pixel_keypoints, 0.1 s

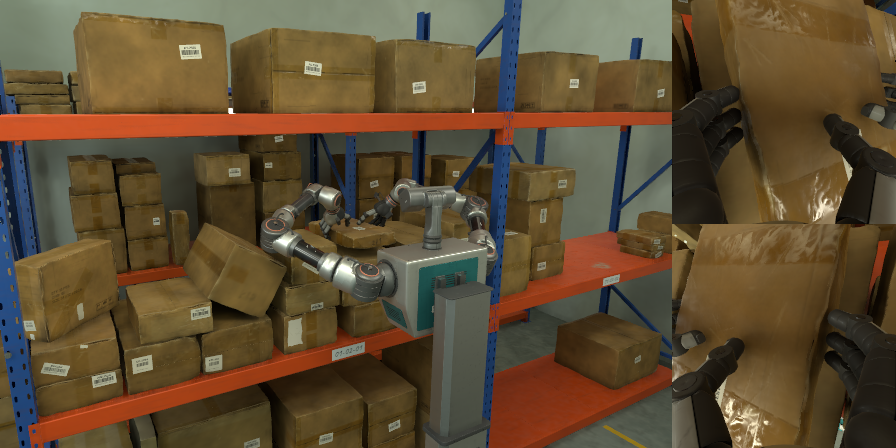R 139 2 2273, -67 65 36, 62 22 76, 81, tips 0 -49 145, 23 49 147, 0 50 147, -23 50 147. L 5 20 2190, 12 54 83, 90 -41 14, 81, tips 0 49 145, 23 -49 146, 0 -49 146, -23 -49 146. Base. Camera 1997, 0 -98 -22

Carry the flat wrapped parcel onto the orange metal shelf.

R547473497523496499533502494t500500500i500485500m500485500r500484500 L498481500510498499493510501t500500499i500514500m500515500r500516500
